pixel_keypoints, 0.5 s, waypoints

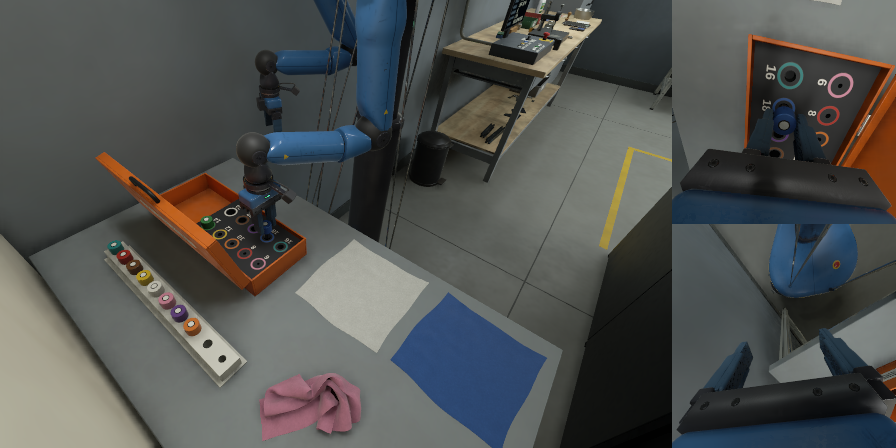R -228 -349 1183, -4 72 69, 43 63 -64, 94. L -188 1 862, -4 73 69, -64 51 -58, 31. Base. Camera 701, 4 -73 -69

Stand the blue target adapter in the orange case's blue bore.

R434307500 L423447505426503515432498494 B500500500
